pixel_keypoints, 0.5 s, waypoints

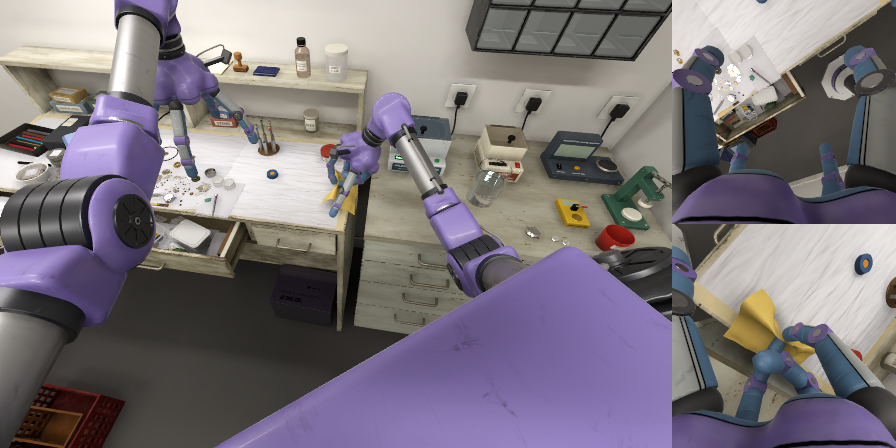R 8 -129 897, -46 51 73, 15 -77 62, 92, tips 0 -138 164, 10 0 177, 0 -26 114, -9 0 177. L -302 -197 674, 0 63 78, 100 -3 2, 195, tips 0 110 179, 110 0 179, 0 -110 179, -110 0 179. Camera 674, 0 -63 -78

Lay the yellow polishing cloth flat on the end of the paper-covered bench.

R520404519506466524510429522t500501500i491500495m500500499r508500495
